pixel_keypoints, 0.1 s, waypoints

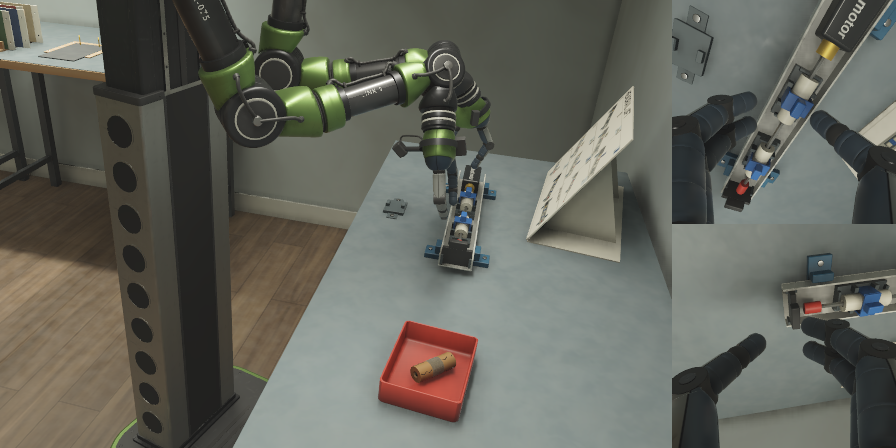R 202 -36 1188, 17 84 51, 25 -54 81, 30, tips 0 -24 145, 12 23 147, -12 23 147. L 282 -137 1436, -5 88 47, 99 -2 14, 44, tips 0 31 145, 12 -30 147, -12 -30 147. Base. Camera 671, 5 -88 -47

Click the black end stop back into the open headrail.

done
